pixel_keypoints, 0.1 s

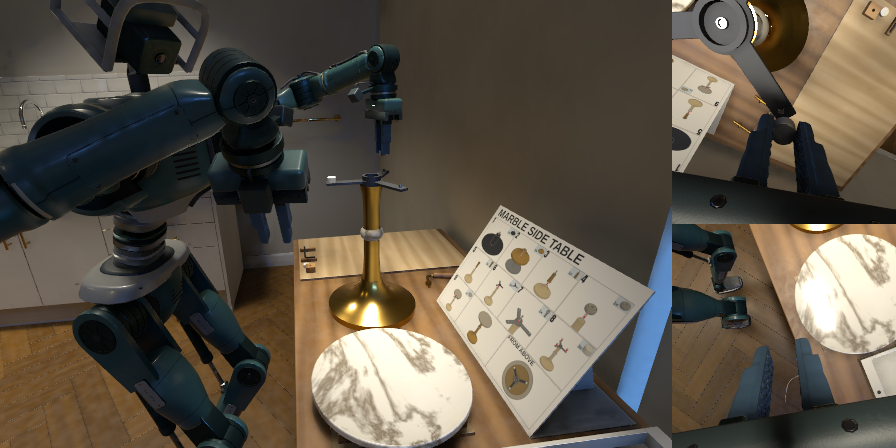R -84 12 513, 6 71 70, 100 -2 -7, 21. L 118 -190 938, 4 94 35, -35 -31 88, 19. Base. Camera 559, -4 -94 -35

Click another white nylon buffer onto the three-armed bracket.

R421405500 L547312498545386490548387507 B500500500
